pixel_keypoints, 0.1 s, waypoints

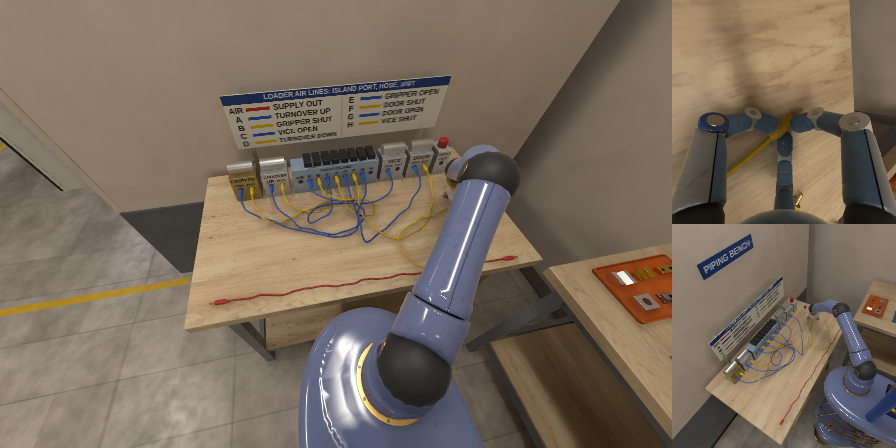R 478 -82 959, 46 31 83, 80 27 -54, 14, tips 0 -16 132, 14 8 131, -11 8 132. Base. Head -12 52. Camera 710, 0 -62 -79

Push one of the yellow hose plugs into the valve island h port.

R622445484623460479630461485t500504499i496498499m503497497 B500500500
